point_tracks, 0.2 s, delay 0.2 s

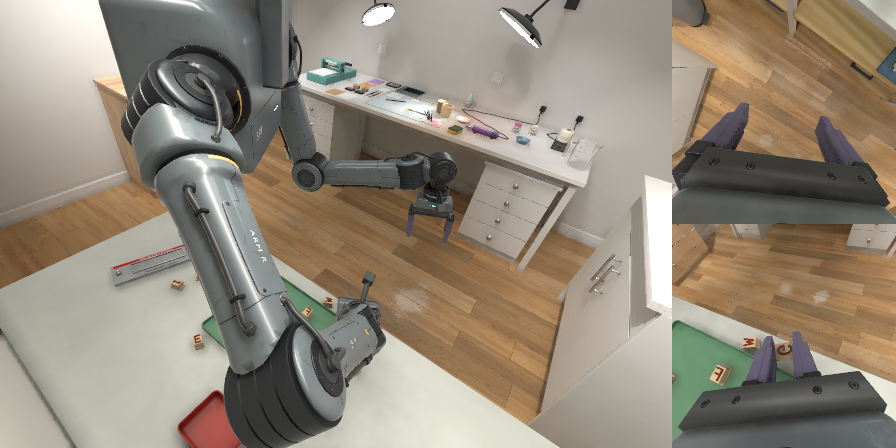R 50 210 874, 1 2 100, 99 12 -1, 25. L 269 30 966, -3 85 53, -96 -17 22, 94. Base. Camera 1580, 10 -77 -63
0: (356.2, 312.7, 0.754)
1: (345.3, 300.4, 0.875)
2: (362.1, 302.6, 0.874)
10: (433.7, 196.9, 0.902)
11: (406.6, 229.7, 0.978)
12: (446.0, 236.5, 0.953)
base: (0.000, 0.000, 0.000)

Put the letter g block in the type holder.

0: (356.2, 312.8, 0.754)
1: (345.9, 300.6, 0.875)
2: (361.4, 302.5, 0.874)
10: (433.7, 196.9, 0.902)
11: (406.6, 229.7, 0.978)
12: (446.0, 236.4, 0.953)
base: (0.003, 0.013, -0.053)
